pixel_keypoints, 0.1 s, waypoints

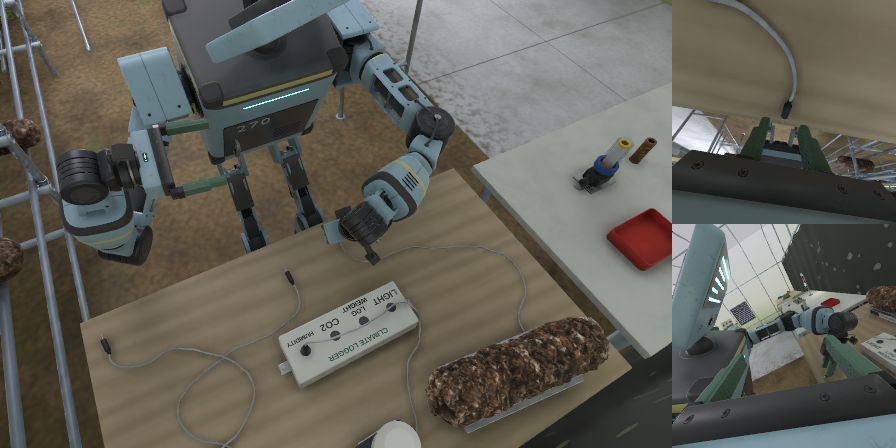R -226 -129 749, 91 -26 32, 35 89 -28, 110. L 4 12 1038, -25 6 97, -91 32 -26, 40. Base. Camera 1768, 3 -56 -83

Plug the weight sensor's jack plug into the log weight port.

R304413500 L514509519490518518511507517 B500500500
